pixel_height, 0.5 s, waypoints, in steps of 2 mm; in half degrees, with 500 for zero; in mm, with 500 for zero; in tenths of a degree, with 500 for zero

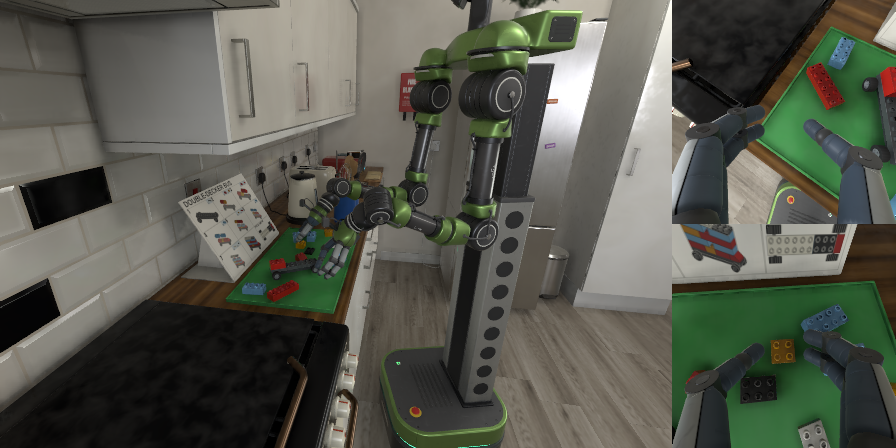R -136 489 1177, -57 78 24, 23 -12 97, 43, tips 0 -31 145, 12 30 146, -12 29 147. L -40 437 811, -56 78 -26, -32 9 94, 42, tips 0 31 145, 12 -29 147, -12 -29 147. Base. Camera 1460, 0 35 94, 100 0 0

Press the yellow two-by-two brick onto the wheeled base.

R300238477500500500499t500500500i500500500m500500500 L321267512500500500501t500500500i500500500m500500500 B500500500
